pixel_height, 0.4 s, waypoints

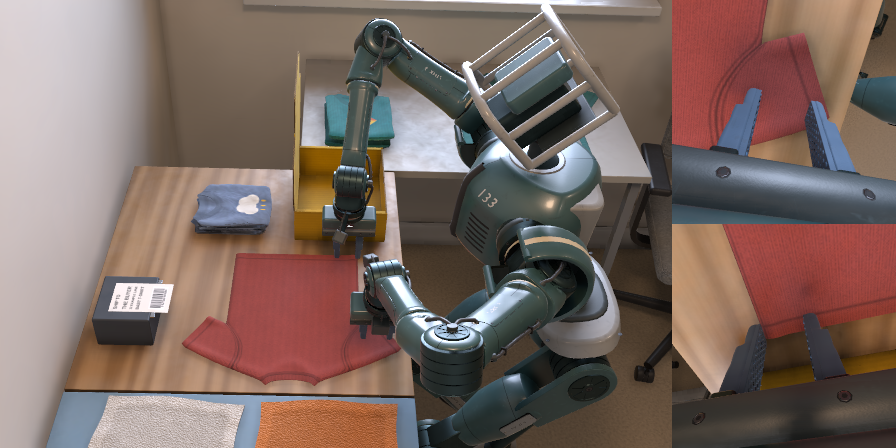R 60 1185 1265, 1 100 9, -100 1 1, 34. L 115 1179 1030, 0 97 25, 100 0 -1, 40. Base. Camera 1220, 2 66 75, 100 -3 0

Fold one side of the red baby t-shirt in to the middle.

R346257015501500500499 L376336021501499501500 B500500500
